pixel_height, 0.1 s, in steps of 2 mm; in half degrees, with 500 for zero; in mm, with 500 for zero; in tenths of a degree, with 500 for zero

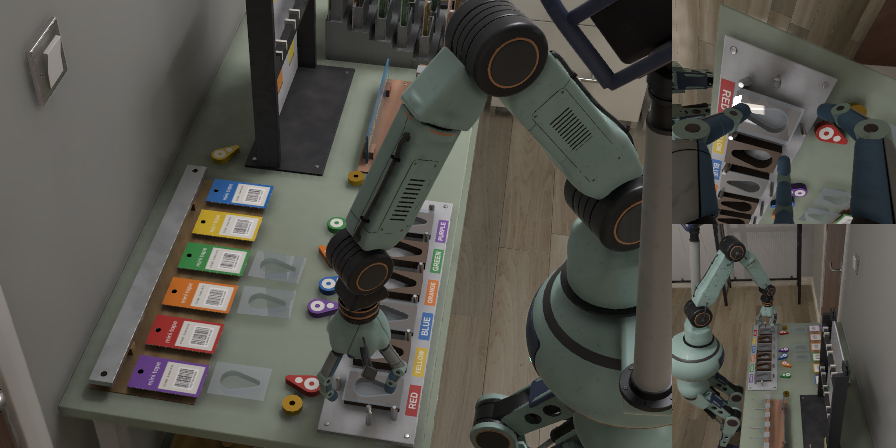R 30 1263 1003, 0 100 -1, -93 1 36, 85, tips 0 -51 147, 43 25 147, -44 25 147. Base. Camera 2121, 0 68 73, 100 0 0

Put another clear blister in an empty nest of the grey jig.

R325371429501493500501t500500500i500500500m500500500
